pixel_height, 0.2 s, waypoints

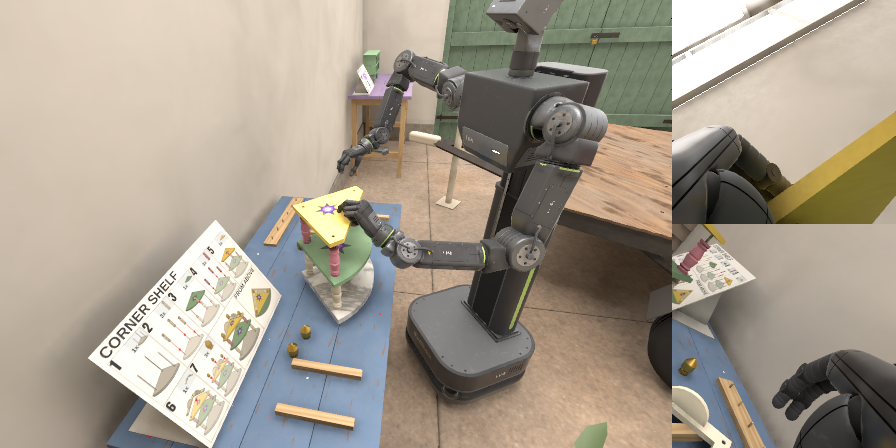R 19 552 1200, -42 87 -27, -72 -50 -48, 43, tips 13 11 105, 20 67 105, 5 67 106, -9 34 55, -18 33 50. L -3 454 750, -86 14 48, 10 99 -10, 6, tips 13 -20 104, 21 -39 104, 4 -39 103, -8 -37 48, -18 -35 43. Base. Camera 729, -2 55 83, 100 4 0

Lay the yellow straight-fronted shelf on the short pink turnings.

R345171177t500500500m500500500l500500500 L341210272500500500494t502464484i493515492m500511492r500501500l500500500 B500500500
